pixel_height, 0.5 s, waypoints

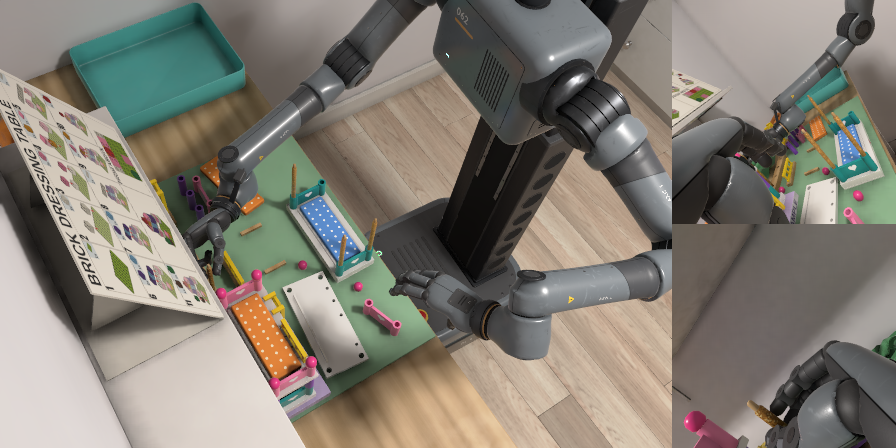R -171 1258 617, 29 1 -96, -96 -1 -29, 9, tips 16 35 124, 25 61 125, 6 59 125, -13 41 67. L 240 1167 522, -27 94 21, 74 35 -58, 96, tips 17 13 122, 29 -106 123, 6 -107 125, -18 -107 121. Base. Camera 1415, 5 86 50, 100 -6 0

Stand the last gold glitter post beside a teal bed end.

R208269157500500500491t501511498i500494500m500493498r500500499 L428300247
